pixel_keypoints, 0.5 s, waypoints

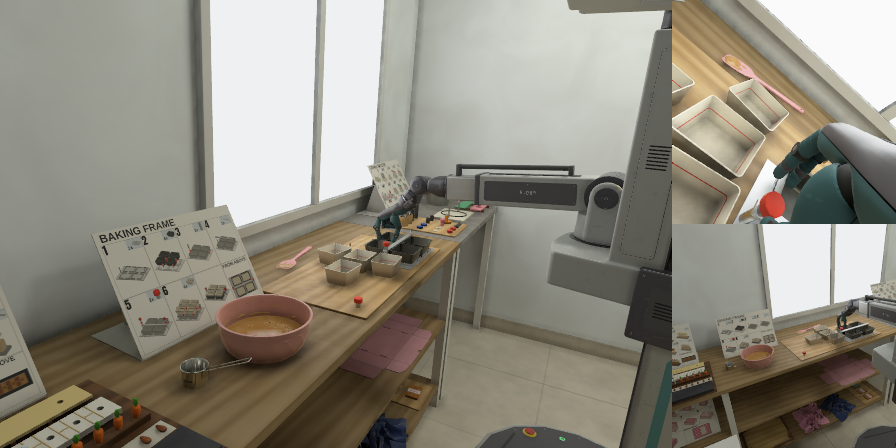R 182 50 1666, -4 97 25, -88 -15 45, 37, tips 14 21 122, 24 74 123, 6 74 123, -9 31 78, -19 32 70. Base. Camera 570, 4 -97 -25

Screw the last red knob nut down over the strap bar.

R539486378547541386527539374t500499500i500500500m500500500r500499499l501500500 B500500500
